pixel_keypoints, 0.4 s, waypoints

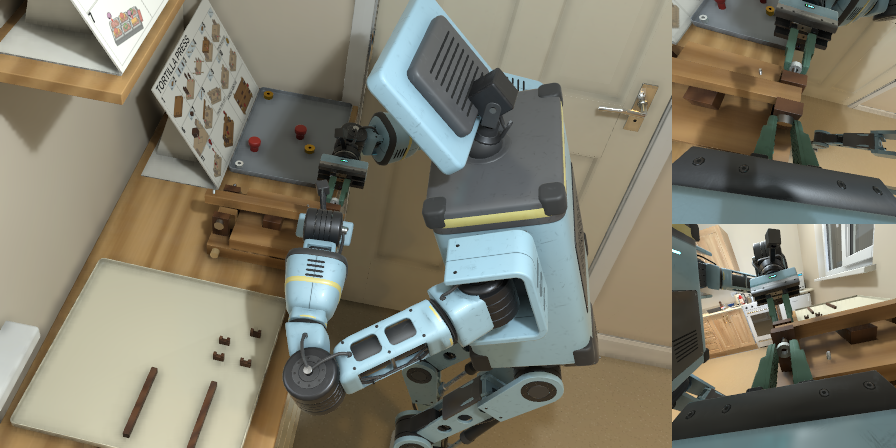R -1 -57 1874, -18 69 -70, -98 -19 6, 18. L -21 17 1789, 2 5 100, 98 18 -3, 21. Base. Camera 1380, 10 -70 -71

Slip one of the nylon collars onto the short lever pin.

R506414498503465497493463497 L488507501494512501484509501 B500500500
